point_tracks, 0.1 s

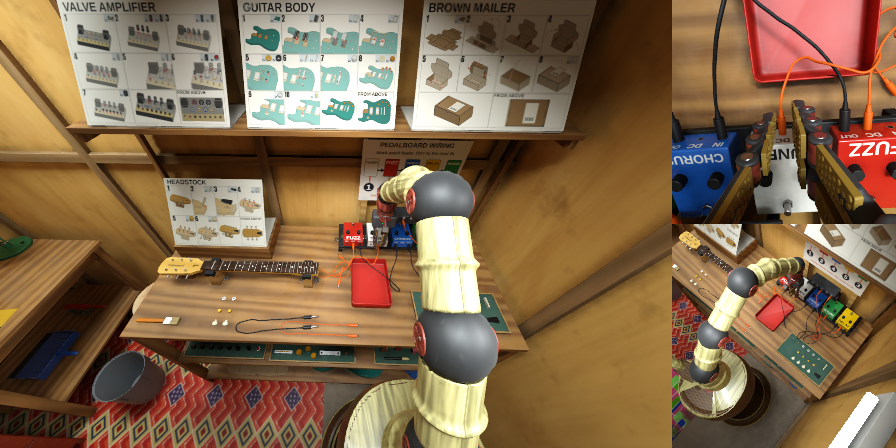R 191 83 1024, 1 70 71, -100 -4 5, 18. Base. Camera 900, 0 -70 -71
0: (381.6, 222.7, 0.938)
1: (382.1, 241.8, 1.023)
2: (373.6, 241.4, 1.024)
base: (0.000, 0.000, 0.000)

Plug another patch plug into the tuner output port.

0: (377.1, 224.5, 0.893)
1: (378.0, 244.8, 0.976)
2: (369.1, 243.5, 0.981)
